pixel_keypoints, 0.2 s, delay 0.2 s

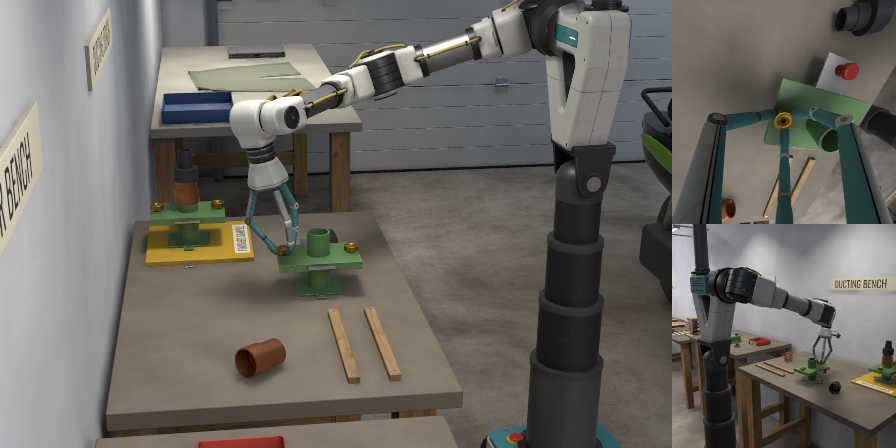R -109 51 2237, 21 92 34, 97 -16 -16, 25, tips 0 -21 199, 16 10 199, -15 10 199. Camera 1707, 0 -94 -33

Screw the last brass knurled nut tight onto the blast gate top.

R436457501446532505451536496t500513497i488492495m510490496
